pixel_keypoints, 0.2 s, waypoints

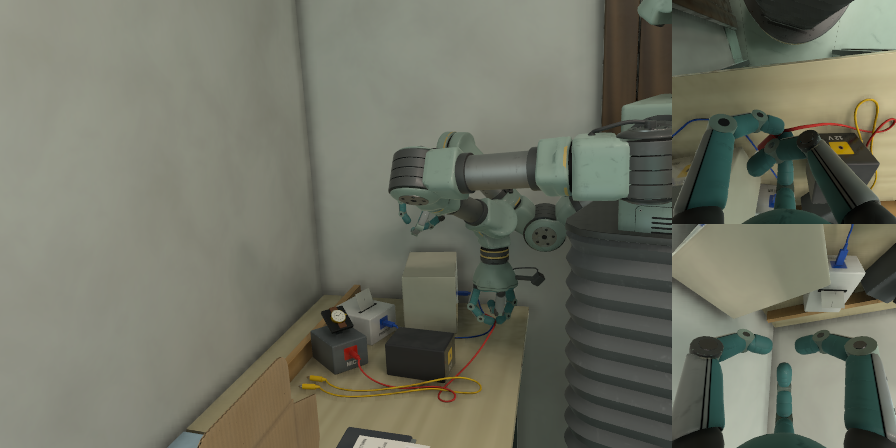R 195 11 1451, -34 77 53, -89 -8 -45, 29, tips 0 -23 133, 19 11 133, -20 12 132. L 353 223 1274, 8 97 23, 6 23 -97, 15, tips 0 -28 100, 9 -3 131, -9 -3 131. Base. Camera 625, -8 -97 -24

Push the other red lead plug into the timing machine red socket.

R596448500583506499569504501t500500500i500500500m500500500 L657572500659651505656646494i494501497m506500497 B497517452
